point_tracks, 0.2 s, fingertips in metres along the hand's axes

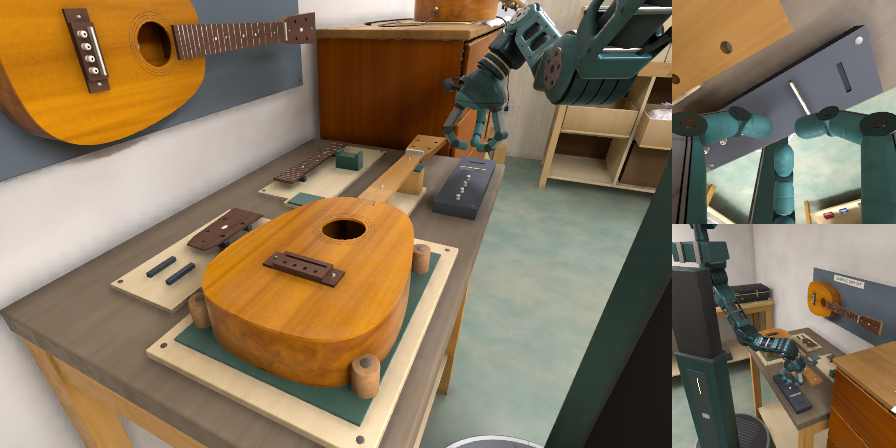R 294 -160 819, 1 87 49, 100 -4 3, 23, tips 0 -20 137, 17 10 136, -17 10 137. Base. Camera 343, -2 -87 -50
0: (481.1, 90.6, 0.760)
1: (461.6, 148.9, 0.818)
2: (481.2, 148.4, 0.820)
3 thumb: (0.000, -0.020, 0.137)
4 index: (0.017, 0.010, 0.136)
5 middle: (-0.017, 0.010, 0.137)
base: (0.000, 0.000, 0.000)

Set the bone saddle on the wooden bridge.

0: (481.1, 102.9, 0.781)
1: (462.4, 159.1, 0.839)
2: (481.7, 158.3, 0.840)
3 thumb: (0.000, -0.019, 0.136)
4 index: (0.018, 0.011, 0.137)
